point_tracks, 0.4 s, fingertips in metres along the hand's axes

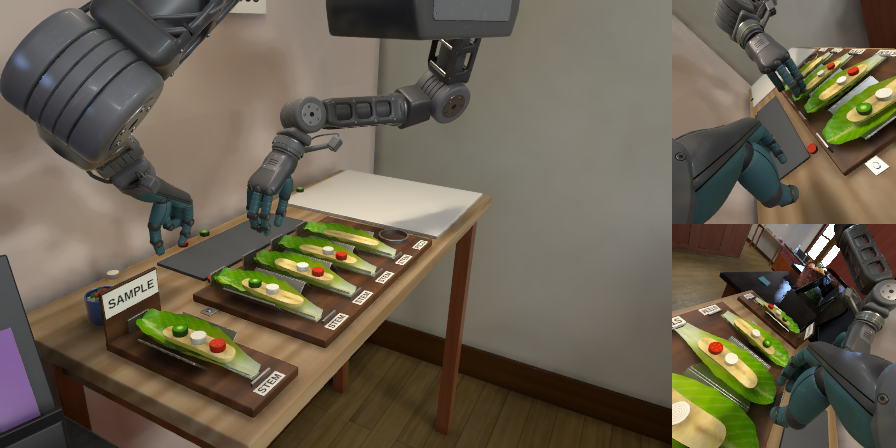R -127 0 1028, -12 91 41, -50 30 -81, 30, tips 15 25 125, 23 69 126, 6 69 125, -10 40 66. L -295 34 944, -12 90 41, -50 30 -81, 21, tips 15 -21 125, 15 -72 126, 7 -44 74, -10 -40 66. Base. Camera 479, 2 -93 -37
0: (274.1, 164.4, 0.979)
1: (277.4, 219.1, 1.048)
2: (262.2, 226.8, 1.008)
3 thumb: (0.015, 0.025, 0.125)
4 index: (0.023, 0.069, 0.126)
5 middle: (0.006, 0.069, 0.125)
6 ring: (-0.010, 0.040, 0.066)
10: (170.0, 179.3, 0.895)
11: (161.6, 245.9, 0.928)
12: (179.1, 238.2, 0.961)
13 thumb: (0.015, -0.021, 0.125)
14 index: (0.015, -0.072, 0.126)
15 middle: (0.007, -0.044, 0.074)
16 ring: (-0.010, -0.040, 0.066)
base: (0.000, 0.000, 0.000)

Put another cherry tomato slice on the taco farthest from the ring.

0: (218.7, 168.8, 0.940)
1: (230.2, 226.7, 1.005)
2: (211.9, 235.1, 0.964)
3 thumb: (0.015, 0.024, 0.125)
4 index: (0.023, 0.069, 0.125)
10: (141.6, 182.5, 0.906)
11: (121.2, 239.5, 0.952)
12: (139.7, 232.1, 0.985)
15 middle: (0.007, -0.044, 0.073)
